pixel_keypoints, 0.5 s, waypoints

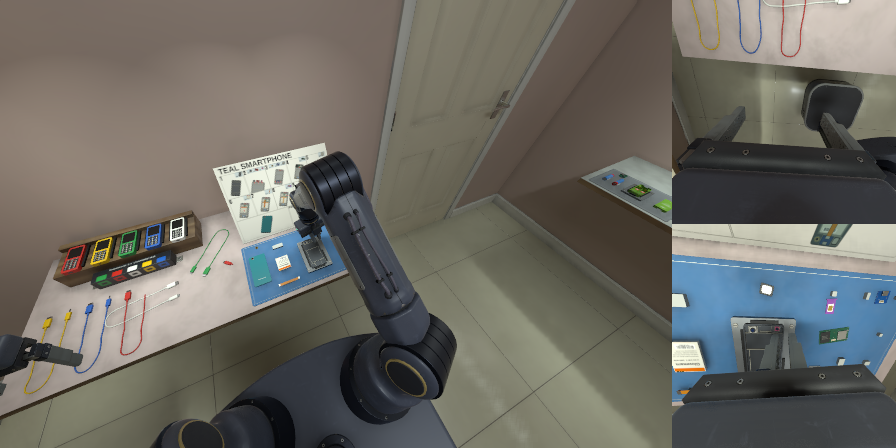R -77 53 870, 10 59 80, 83 -49 26, 12. L -571 286 426, 0 64 76, 92 -31 26, 110. Base. Head -24 50. Camera 736, 0 -64 -77

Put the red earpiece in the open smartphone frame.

R500492485501526481502515494 L130707499242699500157748499 B500500500
